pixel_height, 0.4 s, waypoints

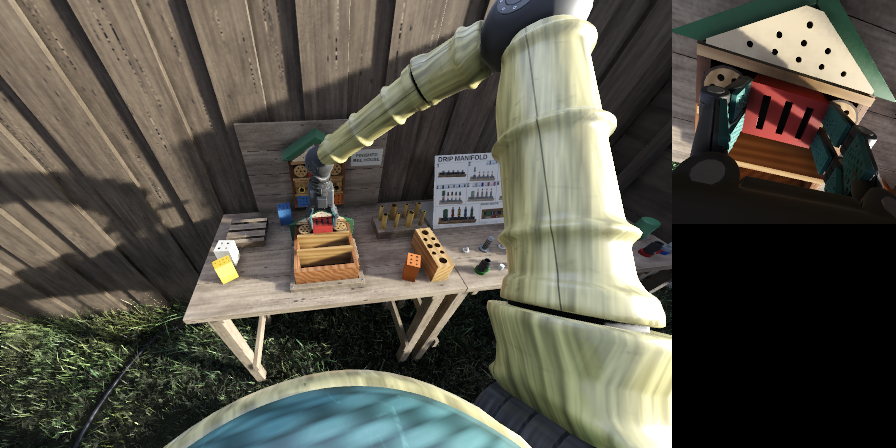R -50 539 614, -1 100 -1, 99 1 12, 70. Base. Camera 668, 0 67 74, 100 0 0

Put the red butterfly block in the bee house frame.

R321223113500500499487 B500500500
